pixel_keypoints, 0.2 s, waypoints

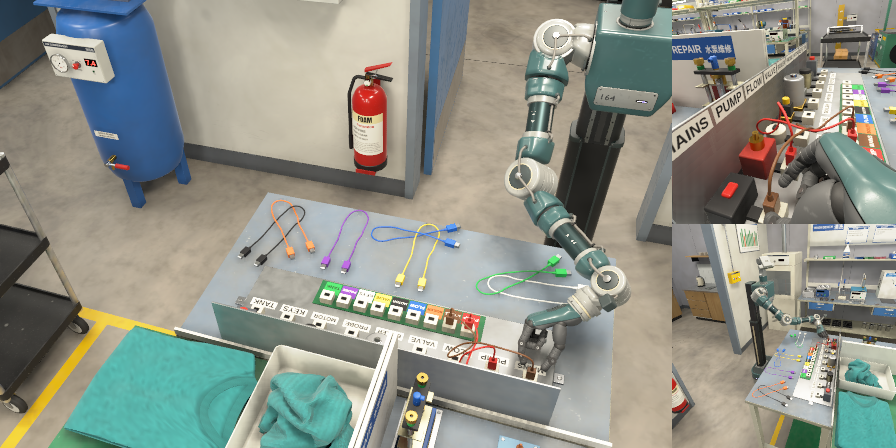R 417 289 1327, -25 96 7, -94 -26 20, 15, tips 15 25 124, 15 69 125, 6 43 72, -10 41 64, -22 40 58. Base. Camera 2003, -5 -73 -68

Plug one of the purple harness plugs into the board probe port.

R716599487706684487693679486t500500500i500499500m500501502r500500501l501500501 B500500500
